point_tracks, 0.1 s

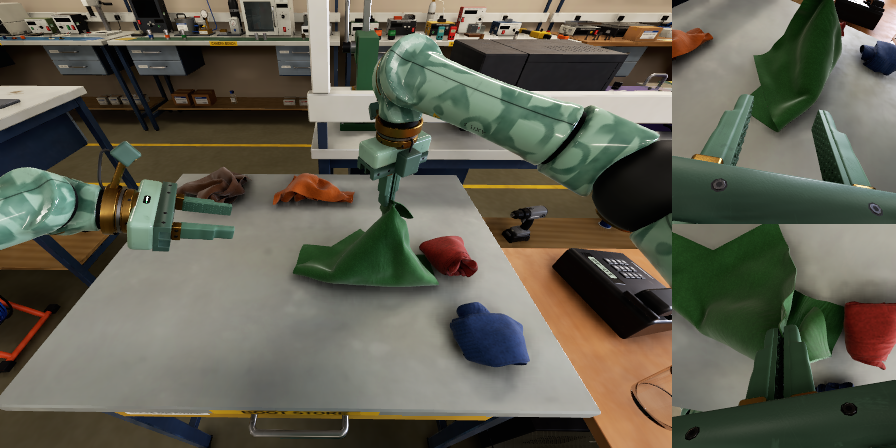R 96 -50 487, 2 70 71, 87 -36 33, 3. L -187 -7 431, 85 9 52, 34 65 -68, 50. Base. Head 0 43. Camera 1270, 0 -73 -68
0: (395.1, 137.5, 0.401)
1: (380.7, 198.7, 0.483)
2: (390.3, 194.8, 0.491)
10: (134.3, 210.8, 0.369)
11: (224.9, 233.2, 0.407)
12: (222.9, 206.5, 0.455)
base: (0.000, 0.000, 0.000)
head: (0.000, 0.752)

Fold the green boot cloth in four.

0: (391.5, 124.8, 0.380)
1: (378.1, 190.9, 0.462)
2: (386.2, 186.5, 0.470)
10: (134.3, 210.8, 0.369)
11: (224.9, 233.1, 0.407)
12: (222.9, 206.5, 0.455)
